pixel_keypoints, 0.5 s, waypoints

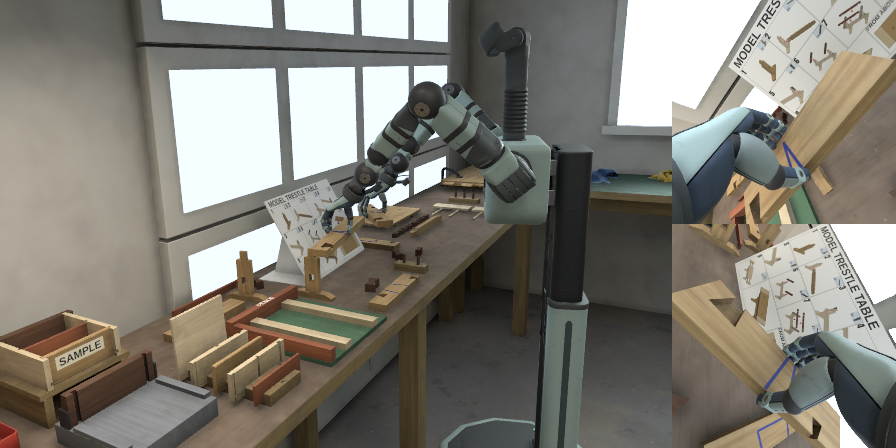R 138 -35 2042, 4 97 26, -98 9 -19, 49, tips 12 9 104, 18 70 105, 4 71 105, -10 71 102. L 11 18 1698, 2 97 26, 89 10 -45, 49, tips 11 -10 105, 18 -71 105, 3 -72 105, -10 -68 101. Base. Camera 642, -4 -97 -25

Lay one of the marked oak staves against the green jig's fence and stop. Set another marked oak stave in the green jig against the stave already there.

R521431445530484439514483453t502533492i500481497m500490498r500495500 L490474433500539436482535434t502468492i499519497m500510498r500502501 B500500500
